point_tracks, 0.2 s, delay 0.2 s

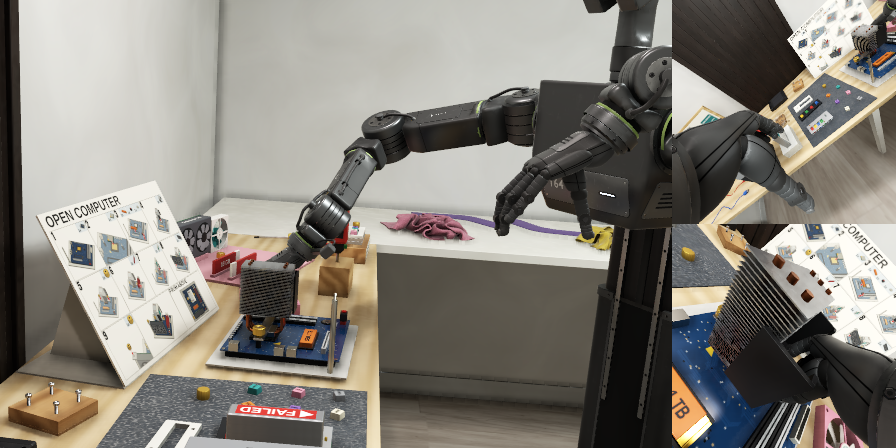R -122 159 1435, -7 98 20, -99 -4 -17, 4, tips 0 28 104, 26 52 105, 6 37 58, -8 35 53, -18 33 48. L 241 5 865, -7 98 20, 100 7 -2, 81, tips 13 10 103, 18 -89 104, 3 -90 105, -11 -90 102, -24 -88 86. Base. Camera 513, 6 -98 -20
0: (274.6, 245.3, 1.410)
1: (277.3, 306.3, 1.437)
2: (265.0, 306.1, 1.433)
3: (0.000, 0.028, 0.104)
4: (0.026, 0.052, 0.105)
5: (0.006, 0.037, 0.058)
6: (-0.008, 0.035, 0.053)
7: (-0.018, 0.033, 0.048)
10: (556.7, 122.5, 0.841)
11: (587.3, 230.2, 0.864)
12: (499.8, 223.8, 0.866)
13: (0.013, 0.010, 0.103)
14: (0.018, -0.089, 0.104)
15: (0.003, -0.090, 0.105)
16: (-0.011, -0.090, 0.102)
17: (-0.024, -0.088, 0.086)
base: (0.000, 0.000, 0.000)

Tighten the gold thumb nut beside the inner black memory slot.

0: (274.6, 245.3, 1.411)
1: (276.4, 306.3, 1.436)
2: (265.9, 306.1, 1.433)
3: (0.015, 0.040, 0.103)
4: (0.018, 0.039, 0.100)
6: (-0.008, 0.035, 0.052)
7: (-0.018, 0.033, 0.047)
10: (556.6, 122.5, 0.841)
11: (587.2, 230.1, 0.864)
12: (499.7, 223.7, 0.866)
